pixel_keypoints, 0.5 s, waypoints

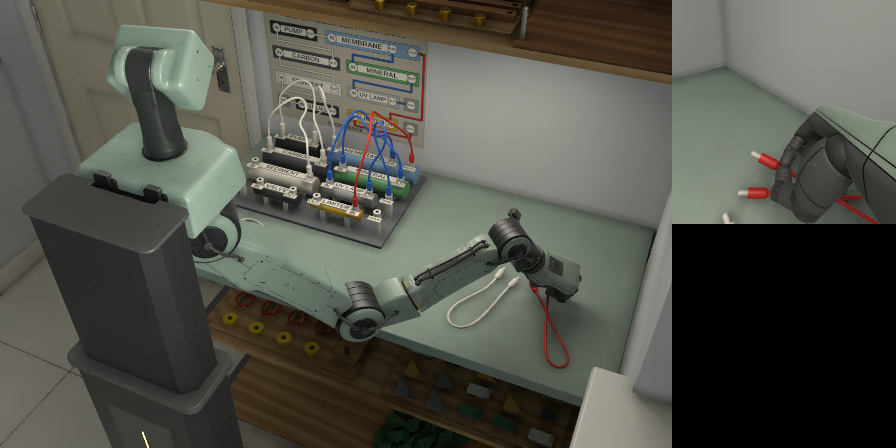R 488 146 1674, 6 49 87, 98 14 -14, 0, tips 23 45 129, 25 62 130, 8 53 76, -14 51 68. Base. Camera 1249, -4 -76 -65

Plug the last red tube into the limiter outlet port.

R722557501t501511493i502490494r500501500 B500500500
